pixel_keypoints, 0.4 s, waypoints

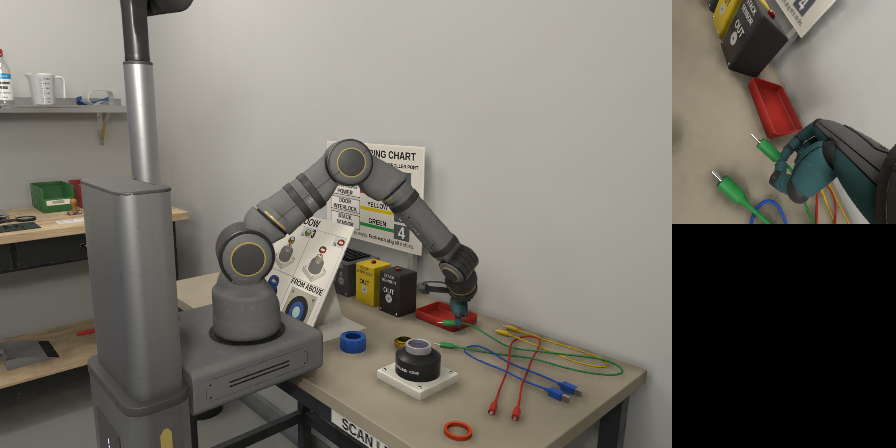R 288 239 1241, 5 97 23, 35 -23 91, 0, tips 15 32 90, 16 45 91, 6 38 53. Base. Camera 531, 0 -98 -21

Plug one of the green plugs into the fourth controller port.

R614557503612634494614631493t503519488i504482487m500500500 B500500500
